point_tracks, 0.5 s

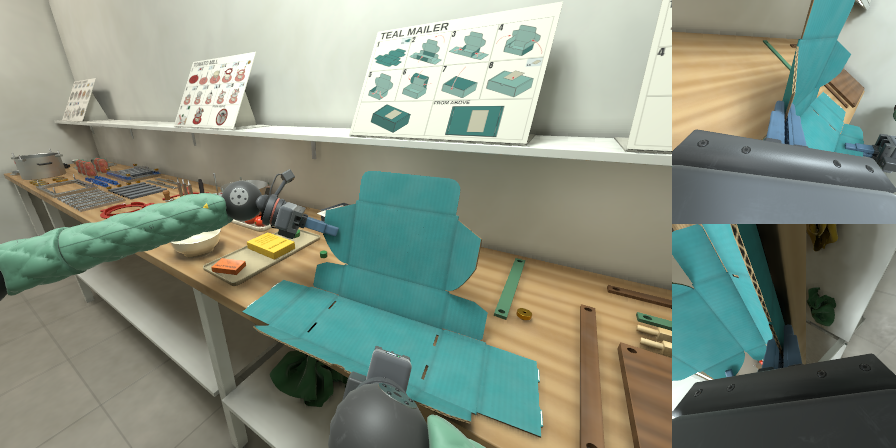R 72 240 462, 17 24 96, -29 94 -19, 3. L -8 14 678, 95 31 9, 4 15 -99, 2. Base. Camera 1229, -3 -92 -39
0: (380.0, 405.5, 0.348)
1: (383.6, 371.4, 0.465)
2: (379.8, 386.7, 0.460)
10: (280.1, 212.5, 0.668)
11: (331.5, 230.1, 0.667)
12: (331.2, 228.4, 0.689)
base: (0.000, 0.000, 0.000)

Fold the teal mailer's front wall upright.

0: (379.4, 404.7, 0.349)
1: (384.1, 372.1, 0.465)
2: (380.6, 385.8, 0.461)
10: (257.4, 234.9, 0.651)
11: (306.6, 252.5, 0.615)
12: (310.4, 245.4, 0.629)
base: (0.000, 0.000, 0.001)
